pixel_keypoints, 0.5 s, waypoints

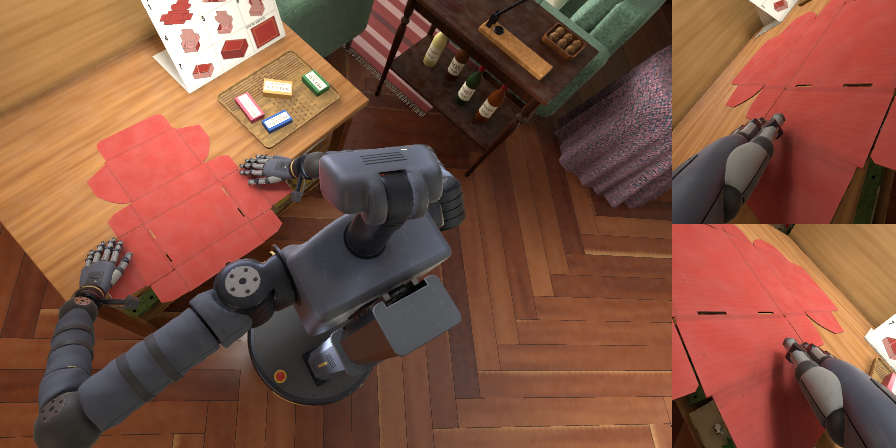R -199 -121 1279, -24 34 91, -92 -39 -10, 29, tips 55 104 74, 27 143 97, 3 153 102, -17 145 98, -39 121 87. L -588 152 1102, -17 29 94, 11 95 -28, 30, tips 56 -104 74, 27 -143 96, 8 -154 101, -18 -145 98, -40 -121 88. Base. Camera 1917, 16 -37 -91

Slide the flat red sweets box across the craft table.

R447411507449441506437433508t500500500i500501499m503497504r500500500l499502497 L271550515286576514287554513t499500500i500501502m497506507r500501500l500498497 B500500533
